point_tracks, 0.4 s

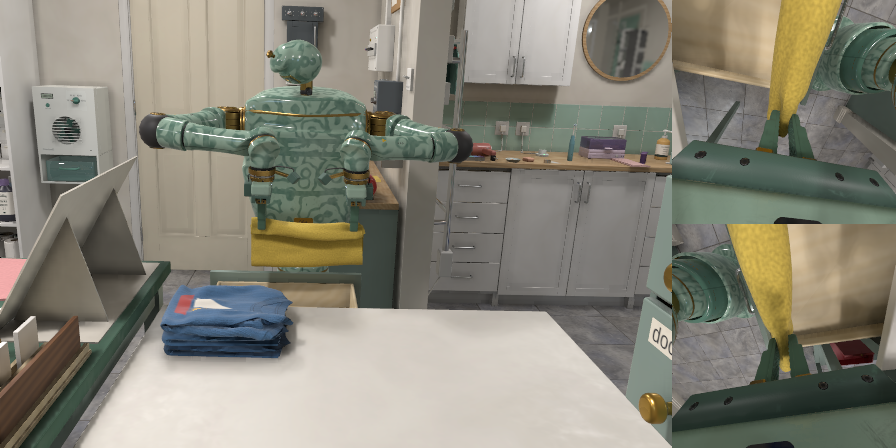R -195 -2 1526, -5 94 34, 5 35 -94, 14. L 47 3 1537, -4 93 37, -3 -37 93, 14. Base. Camera 1346, 3 -96 -26
0: (261.2, 178.4, 1.485)
1: (261.4, 220.2, 1.542)
2: (260.5, 224.6, 1.510)
10: (354.8, 181.0, 1.493)
11: (352.2, 221.9, 1.553)
12: (352.9, 226.7, 1.522)
base: (0.000, 0.000, 0.000)

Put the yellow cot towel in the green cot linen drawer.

0: (249.7, 187.0, 1.490)
1: (250.2, 228.7, 1.544)
2: (249.3, 232.4, 1.519)
10: (343.3, 189.3, 1.499)
11: (341.1, 230.1, 1.556)
12: (341.5, 234.1, 1.531)
